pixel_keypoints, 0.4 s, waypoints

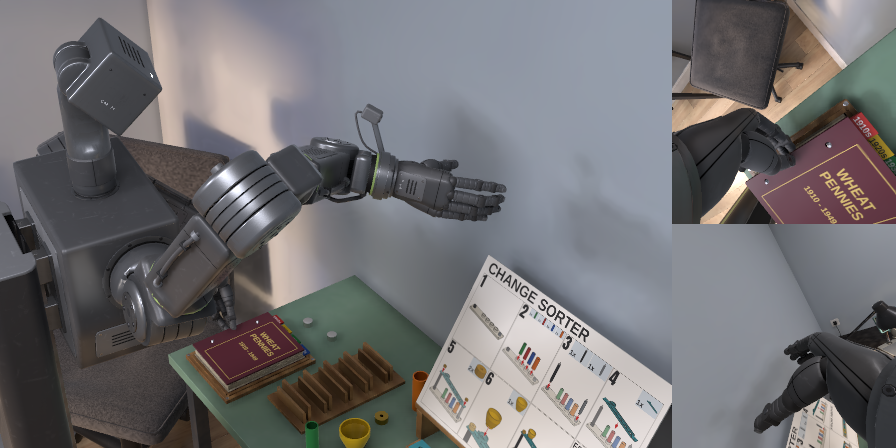R 192 -63 1545, 81 -8 58, 55 42 -72, 81, tips 13 -10 103, 18 89 104, 3 90 105, -11 90 102, -24 88 86. L -210 204 2256, 40 91 -14, 48 -34 -81, 3, tips 11 -33 105, 20 -47 106, 7 -49 107, -8 -36 47, -18 -35 43. Base. Camera 2208, -2 -83 -56

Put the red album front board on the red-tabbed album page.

R570436501 L375568499400649501393653504t501502500i499496500m500497500r500500501l500500502 B500500500
